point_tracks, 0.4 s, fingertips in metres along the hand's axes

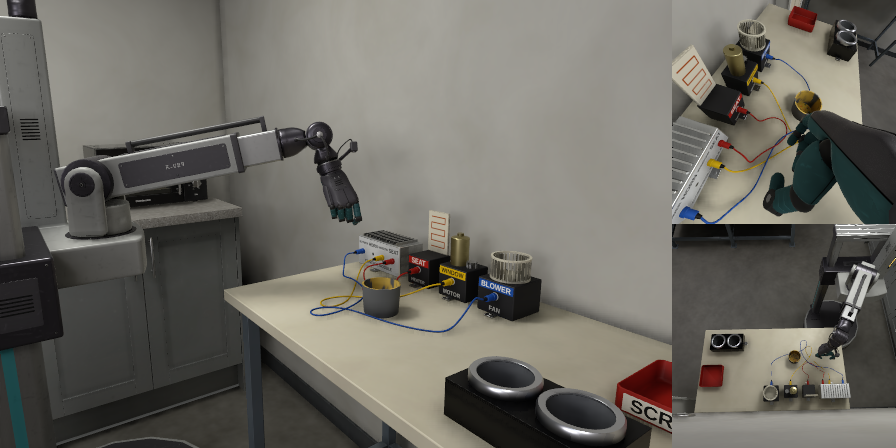R 37 -13 1306, 12 75 66, 39 57 -72, 24, tips 17 19 106, 17 78 105, 7 36 86, -9 31 78, -18 32 70. Base. Camera 1297, -1 -98 -21
0: (344.2, 181.7, 1.227)
1: (345.6, 213.5, 1.322)
2: (352.4, 222.9, 1.290)
3 thumb: (0.017, 0.019, 0.106)
4 index: (0.017, 0.078, 0.105)
5 middle: (0.007, 0.036, 0.086)
6 ring: (-0.009, 0.031, 0.078)
7 little: (-0.018, 0.032, 0.070)
base: (0.000, 0.000, 0.000)

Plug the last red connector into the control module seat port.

done
